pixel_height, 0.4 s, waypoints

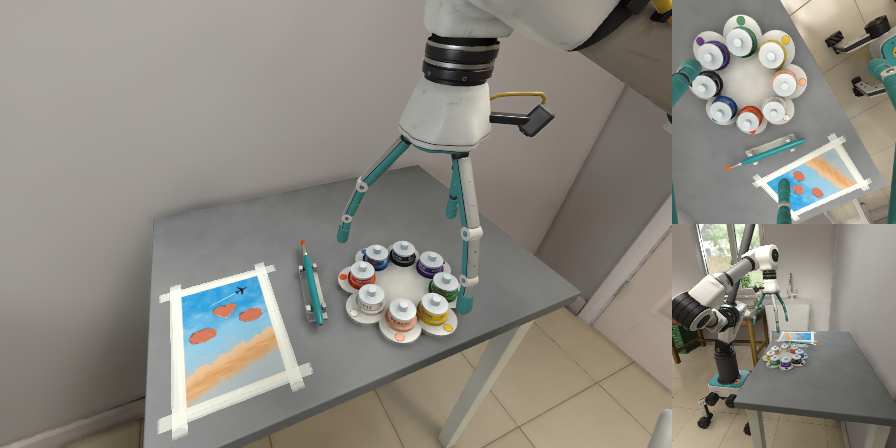R 107 277 309, 0 100 0, -66 0 -75, 175, tips 0 -96 200, 84 49 200, -83 48 200. Base. Camera 441, 1 62 79, 100 -1 0

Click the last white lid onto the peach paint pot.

done
